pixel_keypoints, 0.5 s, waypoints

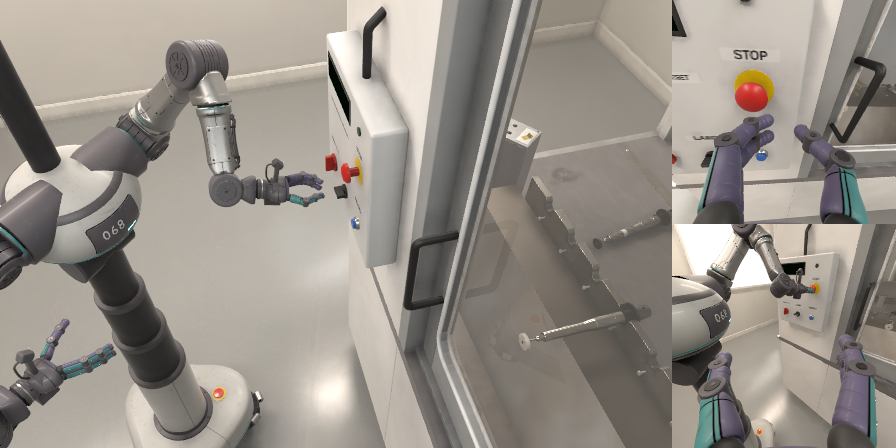R -376 172 860, 52 -58 62, 85 34 -39, 83, tips 0 -50 96, 8 49 97, -8 49 97. L -35 -65 1085, 97 0 24, 15 76 -63, 16, tips 0 14 97, 8 -14 97, -8 -13 97. Camera 2036, -2 -66 -75

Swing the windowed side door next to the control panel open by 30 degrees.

R182760500229648500275691500 L487466426539540406550502424t500513500i500488500m500486500
